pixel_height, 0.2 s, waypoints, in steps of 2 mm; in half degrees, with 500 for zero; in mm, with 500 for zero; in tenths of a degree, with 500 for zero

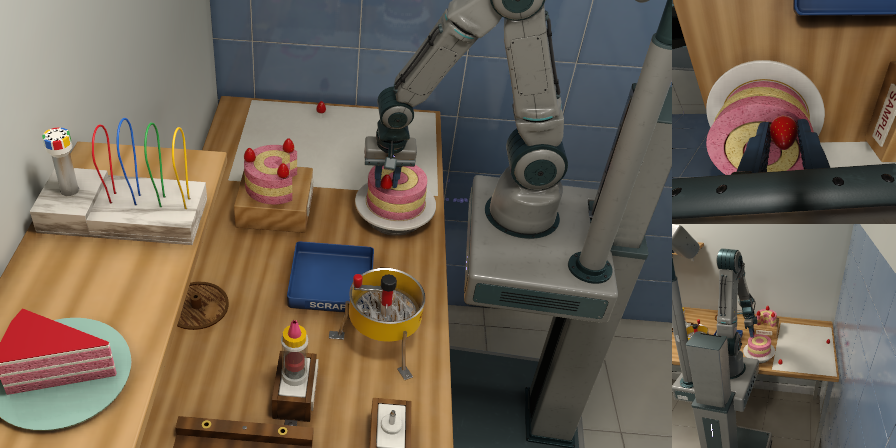R 151 1107 1411, 0 99 15, -100 0 0, 28. Base. Camera 2095, 2 66 75, 100 -3 0

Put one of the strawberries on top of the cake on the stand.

R385182491500500500499 B500500500
